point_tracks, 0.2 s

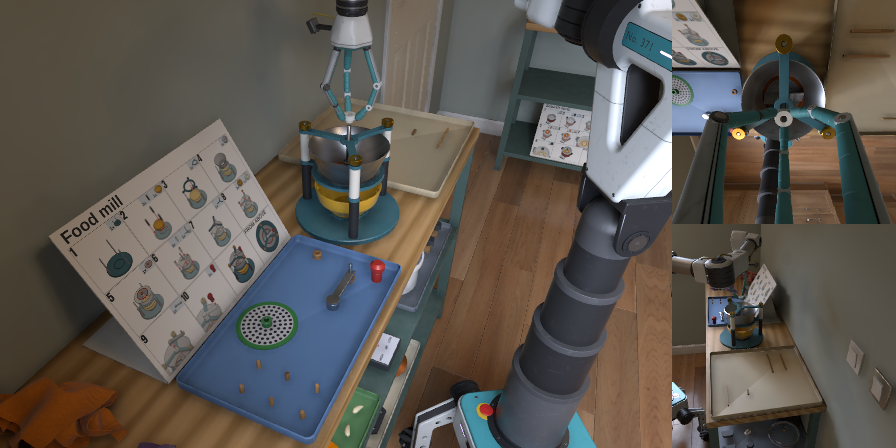R 29 -232 1055, 0 79 61, 81 -36 47, 22, tips 0 -18 198, 15 8 199, -15 9 199. Base. Camera 717, 1 -79 -61
0: (349.8, 56.0, 0.982)
1: (340.6, 115.3, 1.046)
2: (356.5, 110.3, 1.065)
3: (0.000, -0.018, 0.198)
4: (0.015, 0.008, 0.199)
5: (-0.015, 0.009, 0.199)
base: (0.000, 0.000, 0.000)

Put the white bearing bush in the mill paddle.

0: (349.2, 62.1, 0.990)
1: (342.8, 119.8, 1.057)
2: (353.0, 116.5, 1.069)
3: (0.000, -0.006, 0.194)
4: (-0.001, -0.001, 0.193)
5: (0.001, -0.001, 0.193)
